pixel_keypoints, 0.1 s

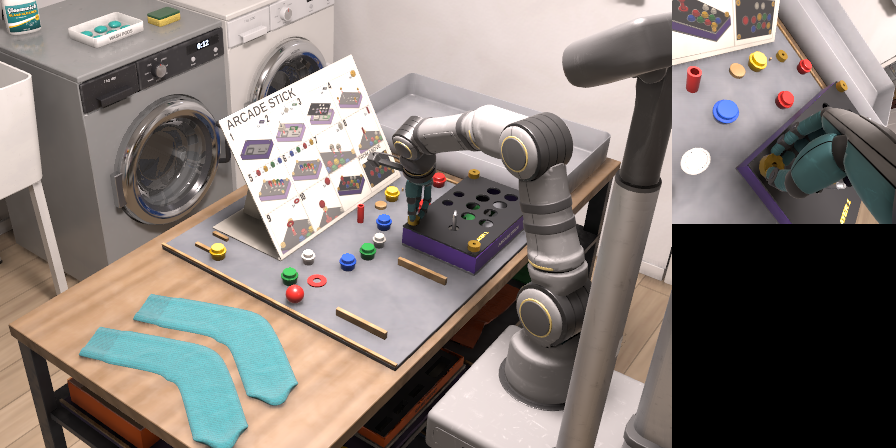R 157 -19 1725, -12 91 39, 46 -29 84, 12, tips 11 28 103, 19 52 105, 3 52 105. Base. Camera 1023, 1 -83 -55

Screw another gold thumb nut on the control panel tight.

R591406494573486505582485495t502507498i499492497m500498499 B500500500
